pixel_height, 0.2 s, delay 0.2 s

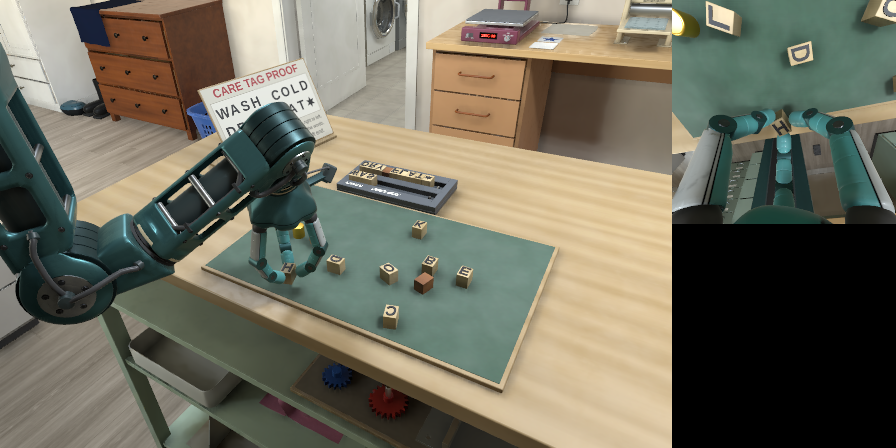R -95 441 558, 0 100 0, 26 0 -96, 22, tips 0 -21 152, 14 8 150, -19 11 152. Base. Camera 494, -3 55 83, 100 6 0

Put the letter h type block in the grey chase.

R309236071501499501485t500504499i500500500m505498498
